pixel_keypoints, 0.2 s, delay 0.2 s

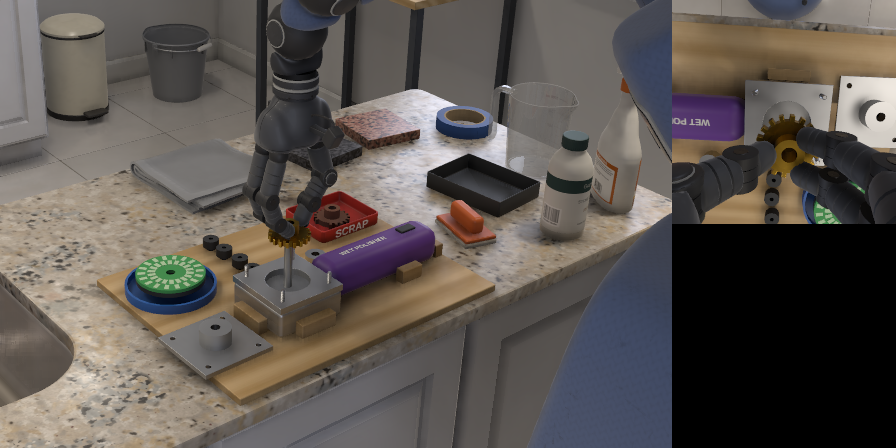R -60 -11 1522, -4 89 46, -76 27 -59, 13, tips 0 -18 176, 15 19 178, -15 16 177. Base. Camera 1784, 4 -88 -47

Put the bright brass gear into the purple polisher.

R458385507461502504450508509t500514494i500487495m500491497 B500500500
